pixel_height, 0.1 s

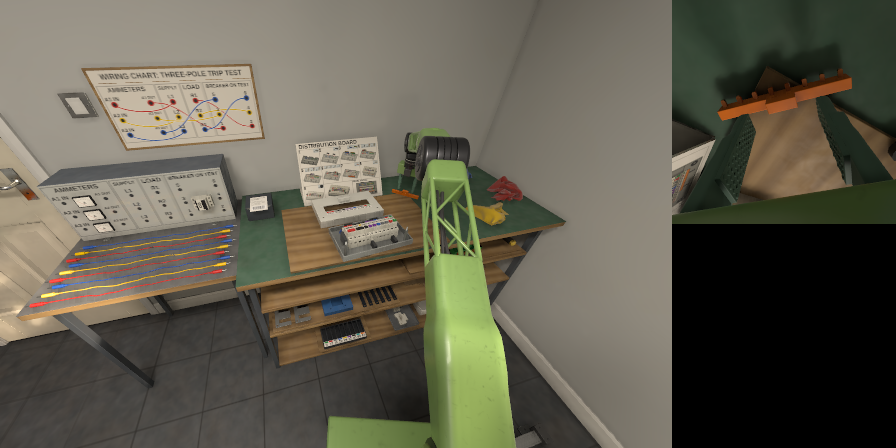R 360 641 1097, 0 100 0, 86 0 -52, 61. Base. Head 3 38. Camera 694, 0 62 78, 100 0 0

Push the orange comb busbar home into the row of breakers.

R405189048500500500481 B500500500
